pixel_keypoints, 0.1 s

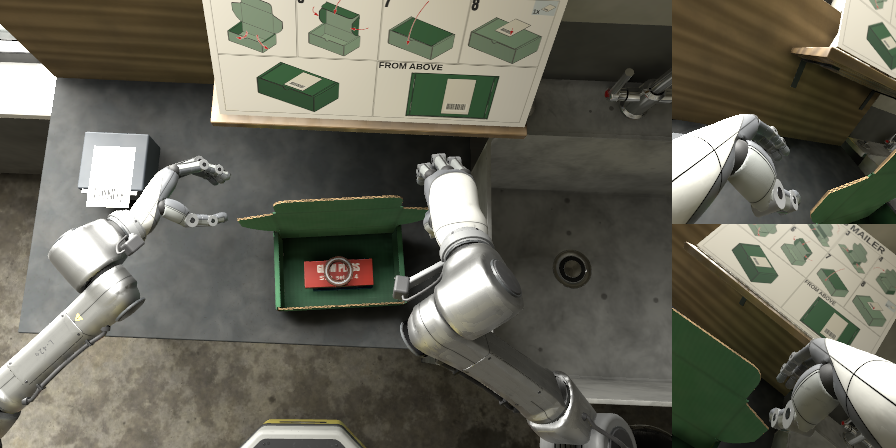R 138 -39 848, -2 -6 100, -5 -100 -6, 37, tips 14 24 134, 25 78 136, 6 78 135, -11 78 131. L -193 -46 954, 82 8 57, 5 98 -20, 51, tips 13 -17 134, 25 -85 135, 7 -84 135, -11 -85 132. Base. Camera 1079, 1 -20 -98

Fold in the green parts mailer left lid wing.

R598463499583487499582434499t500500500i500499500m500500500r500500500 L312446500384491499384425500t500501501i500501500m500500500r500500500 B500500500
